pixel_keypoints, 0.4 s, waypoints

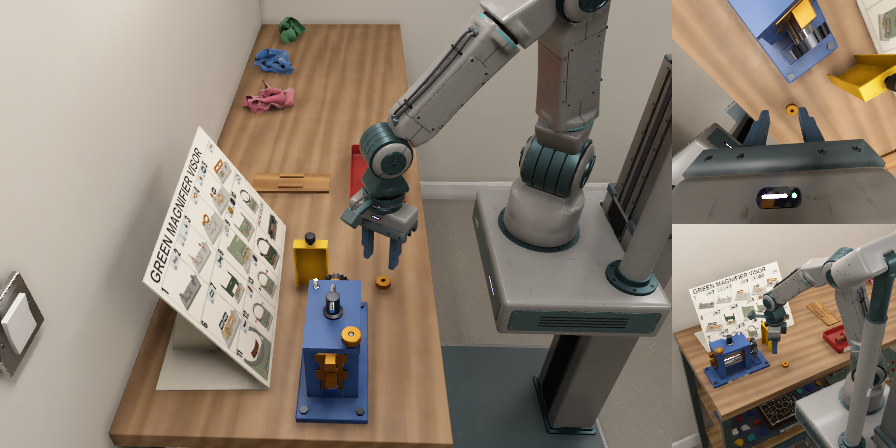R 81 58 1014, 2 77 64, -82 -35 44, 42. Base. Camera 1684, -2 -76 -65

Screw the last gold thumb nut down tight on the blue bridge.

R549492581562563588531562563
